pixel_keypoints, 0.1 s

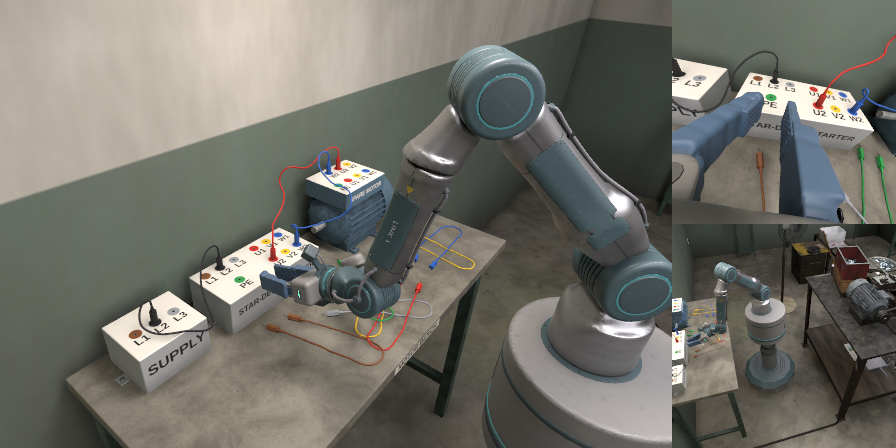R -122 104 956, -75 -6 66, 65 -29 70, 27. Base. Camera 731, 4 -86 -52

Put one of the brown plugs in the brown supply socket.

R484613534432618520446600522 B500500500
